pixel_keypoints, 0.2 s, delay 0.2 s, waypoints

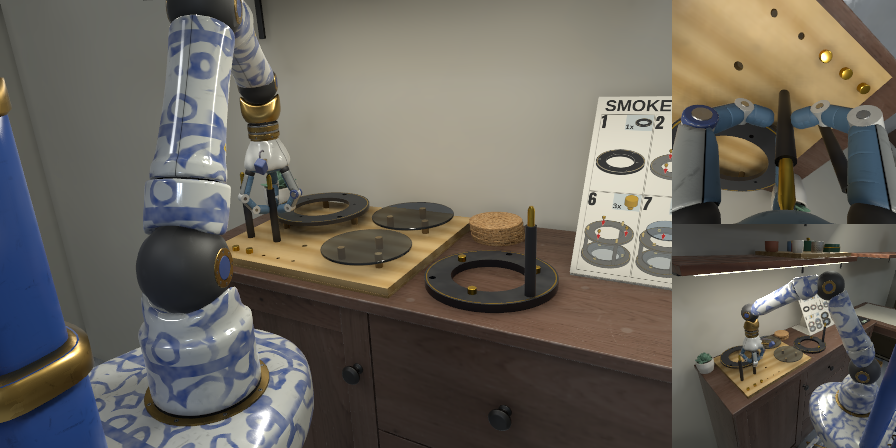R -124 -23 1179, 9 94 32, -86 -9 50, 19, tips 0 -19 131, 14 8 130, -14 8 130. Base. Camera 431, -9 -94 -33

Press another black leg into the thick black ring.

R430395500446485499429481502t500499502i503502503m496502503 B501499501
